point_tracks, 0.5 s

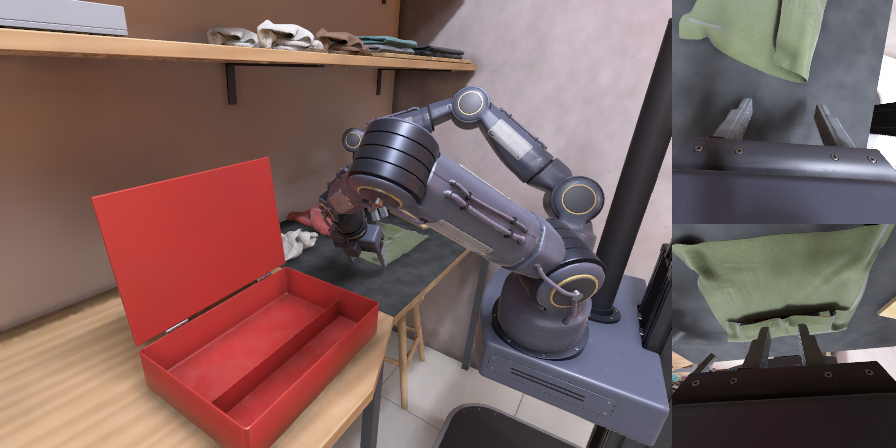R 127 -26 1097, 32 95 9, 64 -28 72, 33. L 78 86 939, 31 60 74, 88 11 -46, 76. Base. Camera 471, 2 -93 -38
0: (366.0, 174.2, 1.087)
1: (373.6, 216.3, 1.078)
2: (383.7, 211.5, 1.116)
10: (353.2, 229.3, 0.850)
11: (384.7, 260.8, 0.917)
12: (349.0, 254.9, 0.960)
base: (0.000, 0.000, 0.000)

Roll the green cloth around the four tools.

0: (365.9, 174.2, 1.087)
1: (373.6, 216.3, 1.078)
2: (383.7, 211.5, 1.116)
10: (346.8, 238.4, 0.863)
11: (381.7, 267.2, 0.926)
12: (349.1, 254.6, 0.984)
